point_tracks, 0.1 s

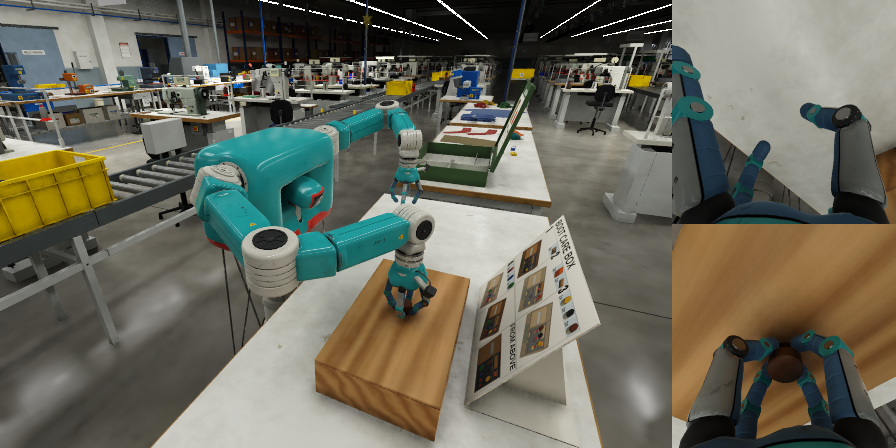R 157 192 787, 2 90 43, -89 -18 43, 20, tips 0 -16 122, 18 0 122, 0 17 122, -15 0 122. L 249 -86 1243, 1 90 43, 96 11 -26, 47, tips 0 30 123, 96 0 109, 0 -30 123, -96 0 108. Base. Camera 616, -1 -90 -43
0: (407.5, 262.5, 0.736)
1: (412.3, 310.0, 0.779)
2: (395.5, 305.0, 0.796)
3: (0.000, -0.016, 0.122)
4: (0.018, 0.000, 0.122)
5: (0.000, 0.017, 0.122)
6: (-0.015, 0.000, 0.122)
10: (406.8, 166.6, 1.191)
11: (413.7, 199.9, 1.235)
12: (394.8, 198.2, 1.252)
13: (0.000, 0.030, 0.123)
14: (0.096, 0.000, 0.109)
15: (0.000, -0.030, 0.123)
16: (-0.096, 0.000, 0.108)
base: (0.000, 0.000, 0.000)

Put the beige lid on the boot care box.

0: (406.6, 266.6, 0.740)
1: (408.3, 312.8, 0.786)
2: (397.8, 309.7, 0.797)
3: (0.001, 0.010, 0.103)
4: (-0.019, 0.004, 0.092)
5: (0.003, -0.019, 0.093)
6: (0.016, 0.005, 0.100)
10: (406.9, 166.6, 1.191)
11: (413.8, 200.0, 1.234)
12: (395.0, 198.2, 1.251)
14: (0.097, 0.000, 0.108)
